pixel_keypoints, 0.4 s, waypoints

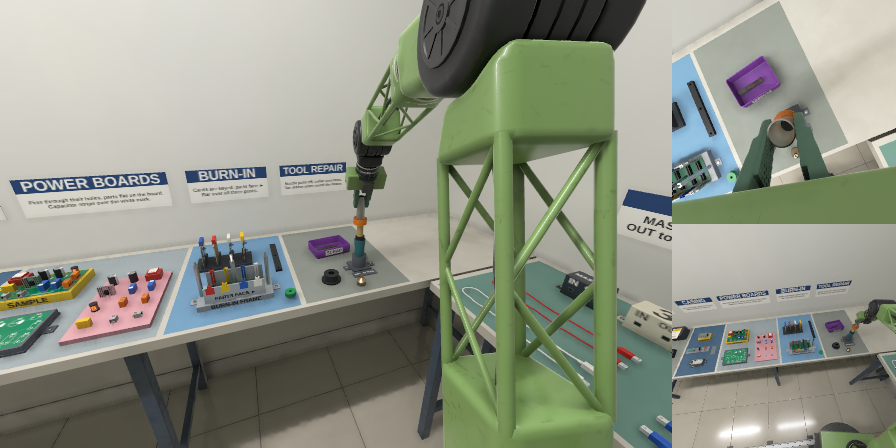R 79 -58 858, -6 67 74, 99 -4 12, 25. Base. Head -10 22. Camera 1248, 0 -93 -37

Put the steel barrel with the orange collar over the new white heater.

R529436508521479509526479506 B500500500 E499500
